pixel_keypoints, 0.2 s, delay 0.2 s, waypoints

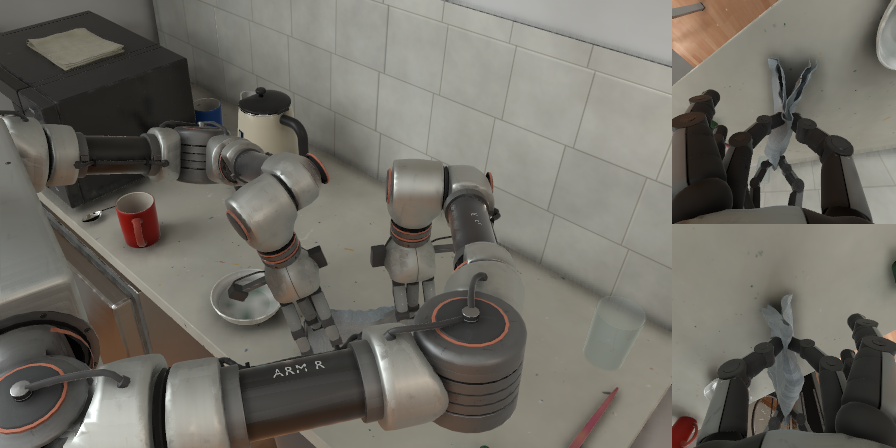R 108 133 1001, 0 79 62, 22 60 -77, 0, tips 0 -9 145, 23 77 145, 0 8 147, -23 78 145. L -33 147 978, 30 71 64, -22 -60 77, 0, tips 0 13 145, 23 -78 145, 0 -5 147, -23 -78 145. Base. Camera 857, 1 -79 -61

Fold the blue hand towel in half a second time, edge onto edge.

R549578420546659426542674425t500533479i500500500m500455463r500500500 L428544500457627484453640484t500467479i500501500m500546460r500501500 B500500500
